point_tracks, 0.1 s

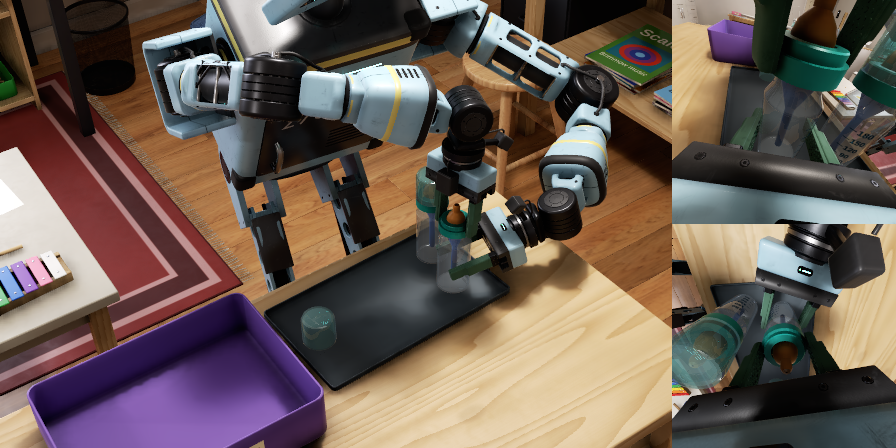R 203 -5 1743, -1 81 58, 70 42 -57, 56. L 198 64 1796, -92 39 0, -26 -61 75, 56. Base. Camera 1277, -6 -76 -64
0: (461.0, 160.0, 1.674)
1: (438.0, 211.0, 1.765)
2: (472.8, 229.9, 1.721)
10: (512.4, 232.7, 1.796)
11: (441.6, 245.9, 1.825)
12: (456.5, 273.7, 1.767)
base: (0.000, 0.000, 0.000)

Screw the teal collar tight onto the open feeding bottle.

0: (461.4, 161.6, 1.677)
1: (434.9, 211.0, 1.772)
2: (476.0, 233.4, 1.720)
10: (512.2, 232.5, 1.795)
11: (442.6, 248.0, 1.820)
12: (455.1, 271.4, 1.772)
